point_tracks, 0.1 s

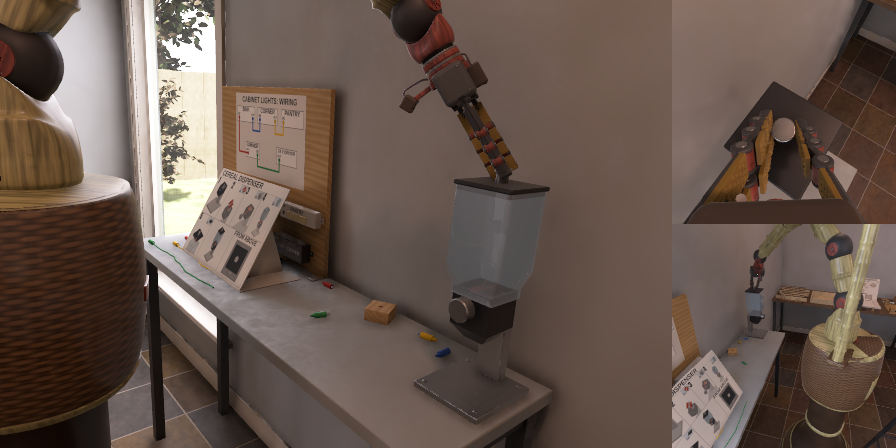R 270 -97 810, 51 86 5, -27 22 -94, 25. Camera 511, 5 -97 -25
0: (463.2, 100.2, 0.803)
1: (498.8, 162.4, 0.831)
2: (499.9, 165.4, 0.788)

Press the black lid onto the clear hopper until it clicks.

0: (461.5, 102.4, 0.803)
1: (497.3, 165.2, 0.821)
2: (497.8, 166.8, 0.801)
